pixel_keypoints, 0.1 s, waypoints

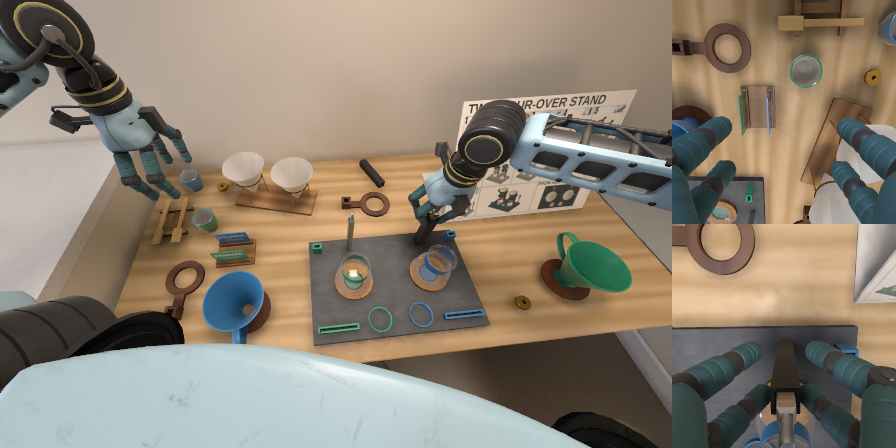R 208 -25 517, -1 44 90, 100 -8 6, 30, tips 19 -23 131, 19 23 131, -19 18 132, -19 -17 132. L -307 -93 432, 1 54 84, -11 -84 54, 74, tips 18 45 131, 19 -45 131, -19 -45 131, -19 45 131. Base. Head 12 57. Camera 1335, 0 -54 -84

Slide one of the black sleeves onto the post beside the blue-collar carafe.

R617436512580485509602482509t500499501i500500500m500499499r500501499 L282332498t500500500i500499500m500500500r500501500 B500500500 E500499
